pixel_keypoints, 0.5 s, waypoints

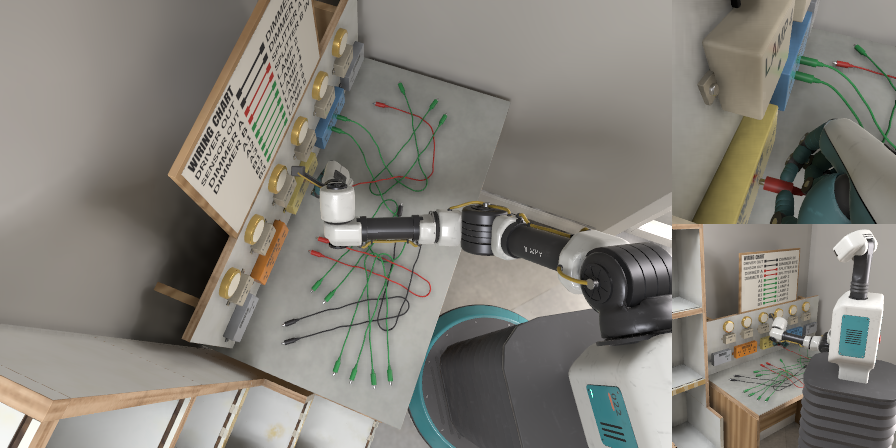R -47 -100 1223, -43 20 88, 43 -81 39, 0, tips 16 36 106, 19 56 108, 7 45 64, -11 43 56, -22 41 51. Base. Camera 1985, -6 -28 -96

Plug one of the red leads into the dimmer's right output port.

R496416500475442500478433500t504520487i505479484m500500499r500500500l500501500 B500500500
